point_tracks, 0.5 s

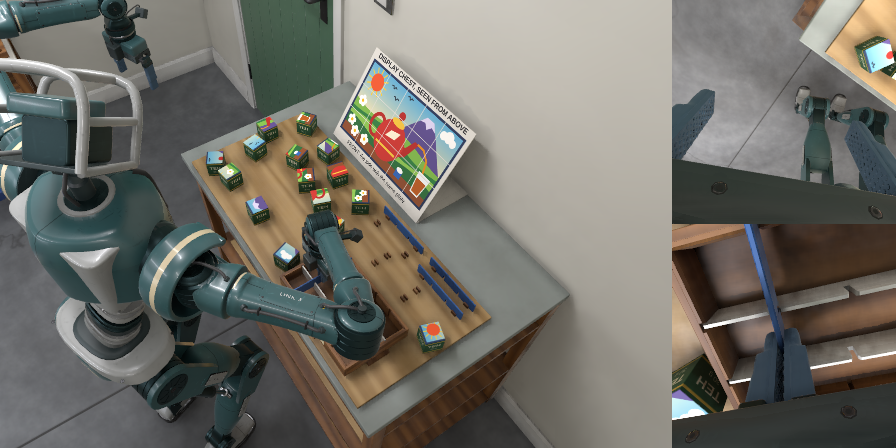R -31 128 1332, 0 59 80, 55 67 -49, 3. L -518 -388 1405, 0 59 81, 81 47 -35, 110. Base. Camera 2011, 0 -59 -81
0: (321.5, 247.5, 1.236)
1: (320.0, 271.1, 1.338)
2: (325.0, 277.9, 1.327)
10: (122.0, 34.4, 1.308)
11: (154.0, 84.0, 1.382)
12: (120.0, 65.2, 1.427)
base: (0.000, 0.000, 0.000)

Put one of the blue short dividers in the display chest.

0: (321.8, 251.4, 1.249)
1: (320.6, 274.8, 1.350)
2: (325.0, 280.7, 1.340)
